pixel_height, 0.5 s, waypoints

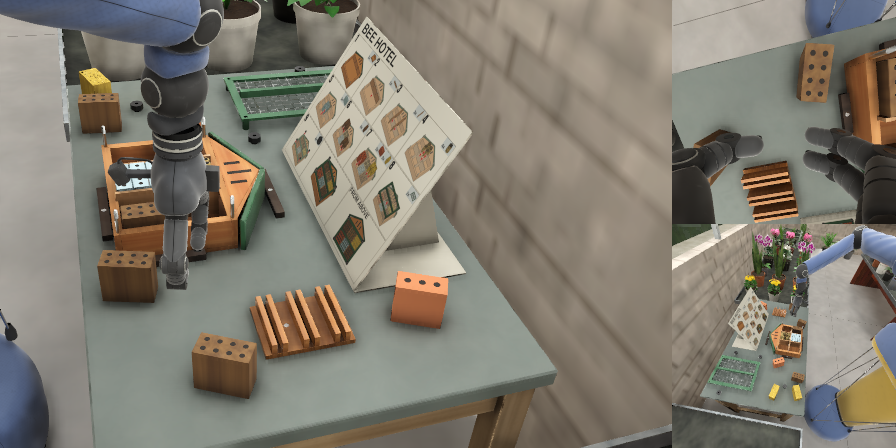R -162 658 775, -1 100 -3, -3 3 100, 46, tips 0 -35 158, 15 33 161, -15 34 160. Base. Camera 754, 4 60 80, 100 -7 0

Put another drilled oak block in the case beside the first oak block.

R219324092499525499501t500500500i500500500m500500500 B500500500
